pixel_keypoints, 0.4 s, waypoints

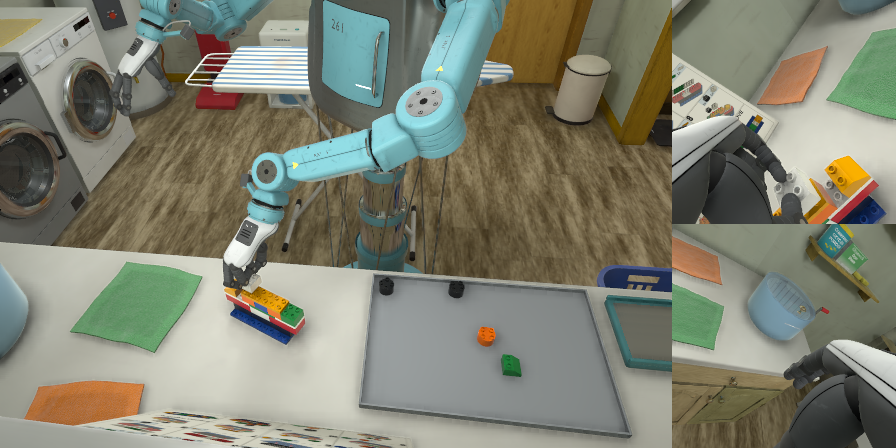R -434 -285 1090, 4 73 68, -73 49 -48, 96, tips 15 -12 123, 21 106 124, 4 106 125. L -166 108 905, 5 73 68, 55 -58 59, 7, tips 18 -30 107, 18 -61 108, 6 -44 63. Base. Camera 794, -5 -73 -68

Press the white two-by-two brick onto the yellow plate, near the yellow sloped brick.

L403522506418582503411592508t501491495i502511494m500500500 B500500500
